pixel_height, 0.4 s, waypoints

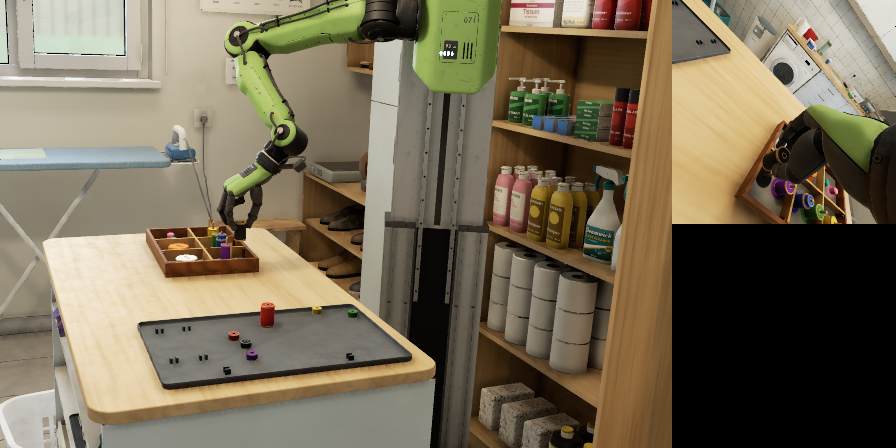R -196 451 1809, -8 99 15, -91 -1 -42, 21, tips 15 28 124, 24 64 125, 7 64 125, -10 42 56. Base. Camera 574, 1 24 97, 100 -5 0

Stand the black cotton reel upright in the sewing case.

R231221116501515505485t501510498i499493498m500496499r500500500
